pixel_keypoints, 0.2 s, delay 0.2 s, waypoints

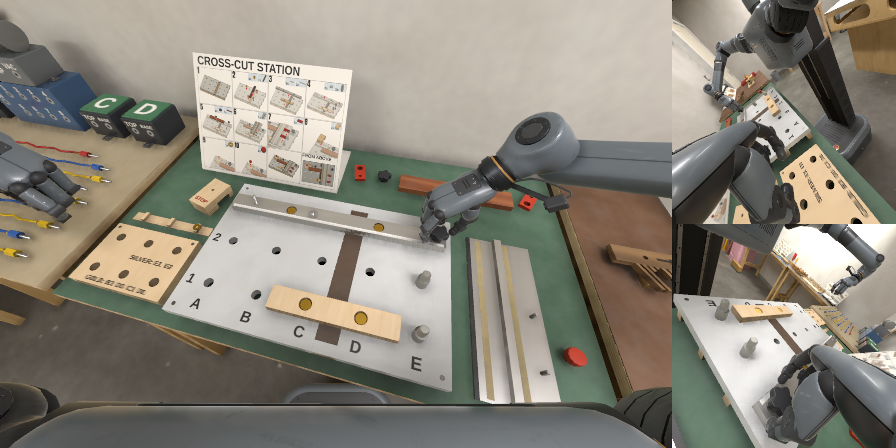R 212 17 533, -1 61 80, -99 10 -8, 28, tips 16 15 123, 26 77 124, 6 44 75, -13 40 66. L -469 -19 437, 0 61 79, -96 -22 17, 18, tips 17 -22 108, 26 -70 109, 6 -44 75, -13 -40 67. Base. Head 0 53. Camera 533, 0 -60 -80

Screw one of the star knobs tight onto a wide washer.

R623451497609501515593522481t500499500i500499500m500500500r500500500 L149394503214477503233485501t499500500i500500500m500500499r500500500 B500500500 E501500
